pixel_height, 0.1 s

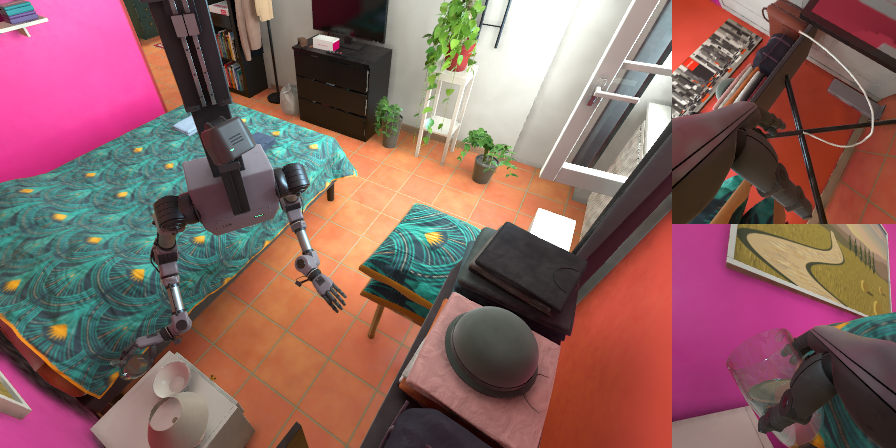R -831 1378 526, -40 51 -76, -73 -68 -7, 86, tips 16 -4 125, 25 99 126, 5 95 125, -15 93 122, -38 93 108. L -20 1298 753, 60 71 -37, -27 62 74, 96, tips 15 12 123, 26 -105 124, 5 -106 125, -16 -106 122, -40 -102 103. Base. Camera 1531, -1 73 69, 100 1 0

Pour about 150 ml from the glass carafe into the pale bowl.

R136363154503499510485t505553494i498478503m499481499r500495500l500500500 L333303233 B500500500
